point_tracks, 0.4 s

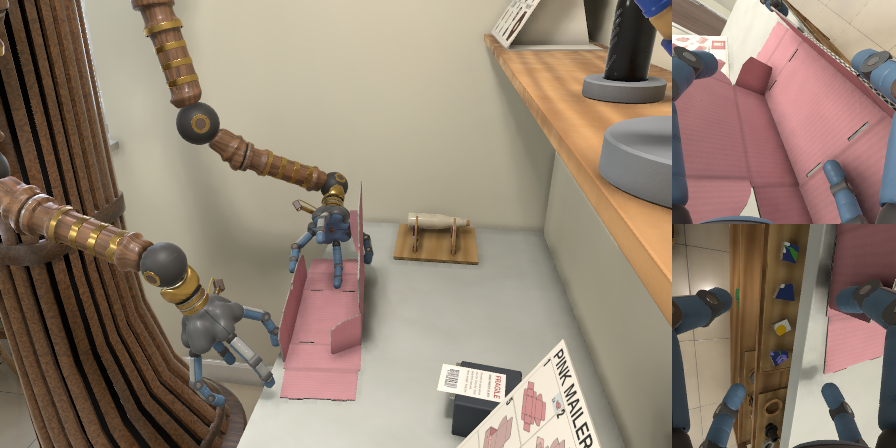R -181 293 1099, 46 78 43, 61 7 -79, 138, tips 0 -79 179, 79 0 179, 0 79 179, -80 0 179. L -15 97 1367, -3 73 -68, -97 13 19, 172, tips 0 96 179, 94 0 179, 0 -95 179, -83 0 180. Base. Camera 1490, -2 -92 -40
0: (213.1, 326.0, 1.048)
1: (228.2, 357.0, 1.161)
2: (266.1, 378.5, 1.037)
3: (0.000, -0.079, 0.179)
4: (0.079, 0.000, 0.179)
5: (0.000, 0.079, 0.179)
6: (-0.080, 0.000, 0.179)
10: (330.8, 226.5, 1.448)
11: (292.6, 265.8, 1.385)
12: (366.3, 257.1, 1.349)
13: (0.000, 0.096, 0.179)
14: (0.094, 0.000, 0.179)
15: (0.000, -0.095, 0.179)
16: (-0.083, 0.000, 0.180)
base: (0.000, 0.000, 0.000)

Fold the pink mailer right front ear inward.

0: (233.7, 324.2, 1.041)
1: (245.7, 352.8, 1.159)
2: (287.4, 376.6, 1.036)
4: (0.080, 0.000, 0.179)
10: (330.5, 229.1, 1.455)
11: (293.2, 268.1, 1.390)
12: (365.2, 260.0, 1.357)
13: (0.000, 0.095, 0.179)
15: (0.001, -0.092, 0.179)
16: (-0.140, 0.002, 0.159)
